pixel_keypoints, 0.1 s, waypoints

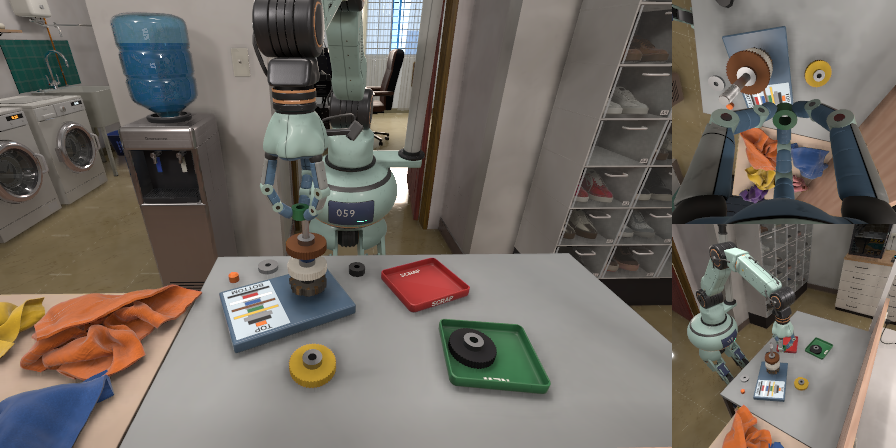R -56 -26 548, 0 88 47, -21 46 -86, 21, tips 0 -18 146, 16 9 146, -17 10 146. Base. Camera 480, 0 -89 -46

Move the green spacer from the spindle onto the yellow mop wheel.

R464441484469542474465556496t500512494i483490490m515492492 B500500500
